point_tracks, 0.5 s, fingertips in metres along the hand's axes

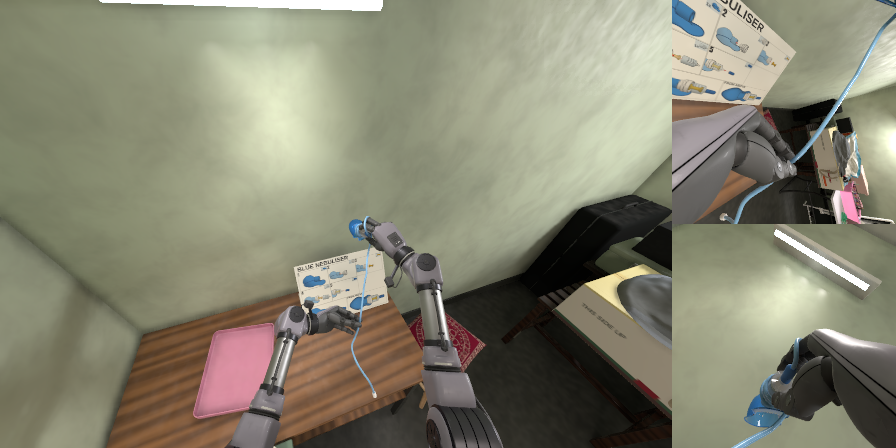R 100 33 741, -42 -9 90, -38 -88 -27, 27, tips 13 29 124, 23 71 125, 5 72 126, -12 43 56, -28 40 51. L 69 319 727, 96 22 -19, -22 11 -97, 0, tips 15 -36 126, 21 -52 126, 5 -50 127, -11 -47 122, -28 -49 109. Base. Head 6 40. Camera 1028, 0 -77 -64
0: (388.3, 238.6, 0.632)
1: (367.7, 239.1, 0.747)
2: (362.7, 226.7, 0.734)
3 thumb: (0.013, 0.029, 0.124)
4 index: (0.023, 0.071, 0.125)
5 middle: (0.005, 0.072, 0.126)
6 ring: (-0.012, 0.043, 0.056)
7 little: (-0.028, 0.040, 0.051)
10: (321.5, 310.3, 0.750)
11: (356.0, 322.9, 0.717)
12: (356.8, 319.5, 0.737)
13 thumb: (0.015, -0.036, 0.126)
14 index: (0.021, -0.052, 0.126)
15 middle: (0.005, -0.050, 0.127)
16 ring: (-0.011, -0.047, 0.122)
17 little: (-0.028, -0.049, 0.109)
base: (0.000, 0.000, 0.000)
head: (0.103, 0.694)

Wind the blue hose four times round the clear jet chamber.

0: (388.8, 239.9, 0.635)
1: (379.5, 240.3, 0.755)
2: (372.3, 234.1, 0.752)
3 thumb: (0.021, 0.073, 0.101)
4 index: (0.021, 0.048, 0.117)
5 middle: (0.005, 0.046, 0.115)
10: (320.4, 299.1, 0.776)
11: (351.7, 316.6, 0.747)
12: (352.5, 313.6, 0.766)
13 thumb: (0.016, -0.049, 0.122)
14 index: (0.020, -0.044, 0.123)
15 middle: (0.005, -0.045, 0.125)
16 ring: (-0.010, -0.047, 0.122)
17 little: (-0.029, -0.049, 0.109)
head: (0.101, 0.694)
